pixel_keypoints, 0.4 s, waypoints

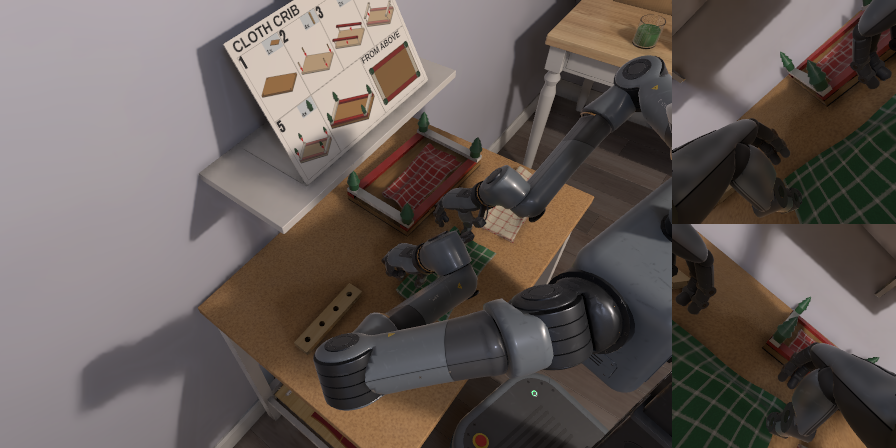R 297 5 1262, 12 64 76, -73 -46 50, 44, tips 16 16 123, 26 77 124, 6 77 124, -13 40 67. L 169 122 1181, 10 65 75, 73 46 -50, 45, tips 17 -16 124, 26 -77 124, 6 -78 124, -13 -40 67. Base. Camera 1058, -9 -63 -77

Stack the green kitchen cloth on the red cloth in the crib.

R617470526626525523602506525t500500500i500500500m500500500r500500500 L570543530580598528558577527t500500500i500500500m500500500r500500500 B500500500
